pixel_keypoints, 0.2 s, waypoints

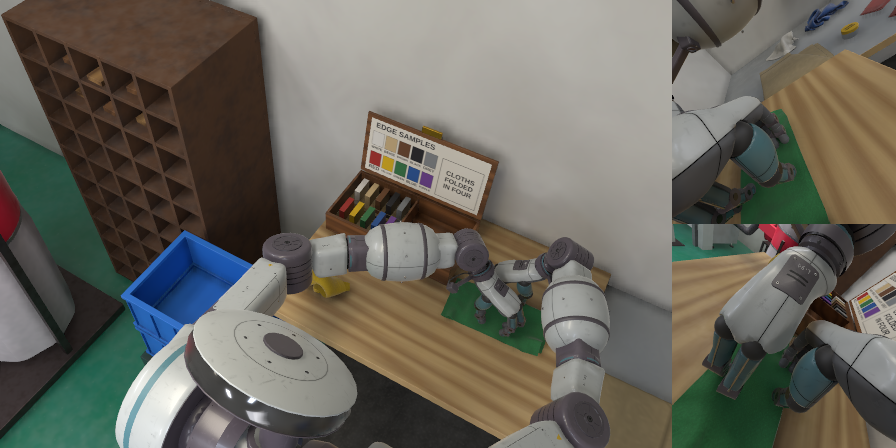R 457 199 1775, 3 64 77, -88 -35 33, 40, tips 21 28 153, 30 88 155, 6 88 154. L 414 262 1730, -1 64 77, -88 -37 30, 40, tips 21 -28 154, 30 -88 155, 6 -89 154. Base. Camera 1524, -1 -64 -77

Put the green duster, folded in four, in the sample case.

R675571502679617501655602502t500500500 L665610502643640502667656501t500500500i500500500m500500500 B500500500
